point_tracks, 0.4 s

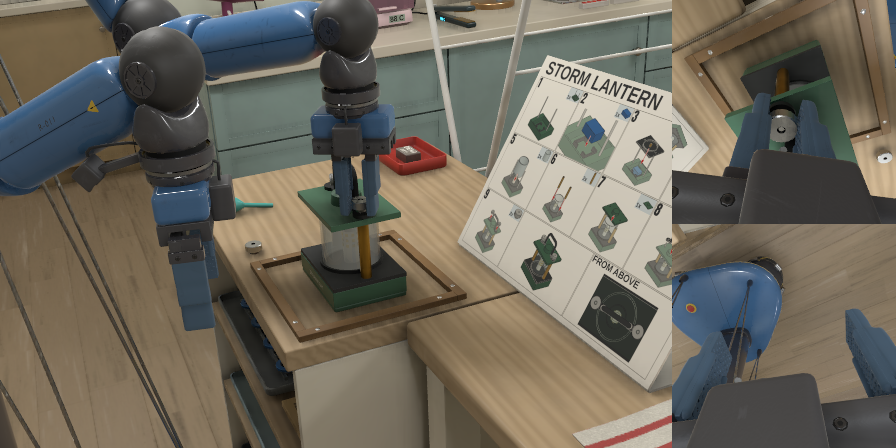R -135 67 817, 9 91 40, 10 39 -92, 94. L 30 -26 1035, 8 91 40, -97 -2 24, 23. Base. Camera 539, -8 -91 -40
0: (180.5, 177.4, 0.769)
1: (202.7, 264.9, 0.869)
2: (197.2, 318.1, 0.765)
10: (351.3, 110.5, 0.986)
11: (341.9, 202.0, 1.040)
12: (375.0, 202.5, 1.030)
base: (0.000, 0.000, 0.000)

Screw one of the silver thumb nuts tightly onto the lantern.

0: (180.2, 177.4, 0.769)
1: (202.5, 264.9, 0.869)
2: (196.9, 318.1, 0.765)
10: (350.0, 111.0, 0.986)
11: (336.6, 201.8, 1.043)
12: (378.1, 203.8, 1.026)
